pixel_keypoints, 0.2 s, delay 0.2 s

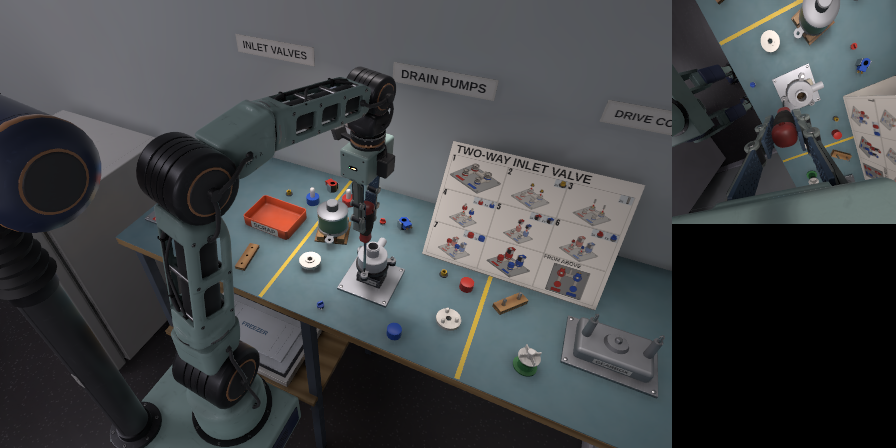R 60 -14 931, 2 74 68, 57 -56 60, 31. Base. Camera 868, -2 -74 -68

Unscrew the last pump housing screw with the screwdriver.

R530420501525494511531486491 B500500500
